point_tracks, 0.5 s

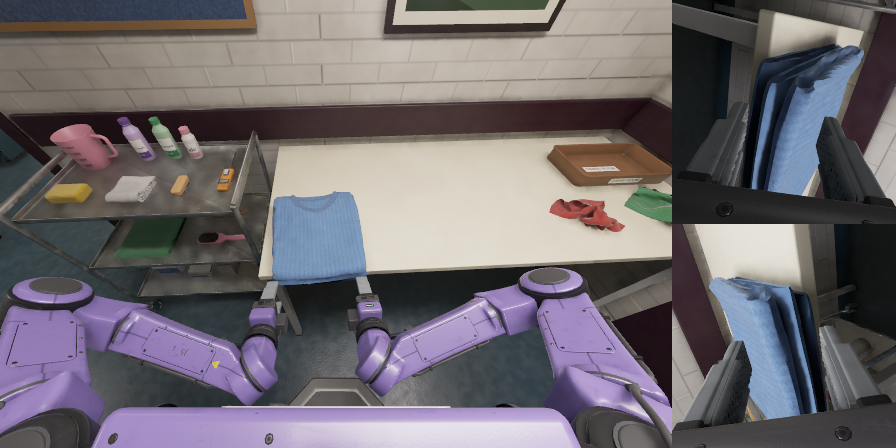R 68 177 629, -6 -38 92, 3 92 39, 56. L -160 187 621, -5 -38 92, -3 -92 -38, 56. Base. Head 0 52. Camera 682, 0 -63 -78
0: (369.4, 326.1, 0.519)
1: (360.9, 278.3, 0.615)
2: (360.7, 301.8, 0.644)
10: (262.4, 332.6, 0.510)
11: (271.0, 283.2, 0.607)
12: (274.8, 306.8, 0.636)
base: (0.000, 0.000, 0.000)
head: (0.001, 0.902)

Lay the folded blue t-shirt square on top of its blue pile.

0: (369.1, 323.6, 0.524)
1: (360.7, 276.8, 0.620)
2: (360.5, 300.3, 0.649)
10: (263.2, 330.1, 0.516)
11: (271.6, 281.7, 0.612)
12: (275.3, 305.3, 0.641)
head: (0.002, 0.902)
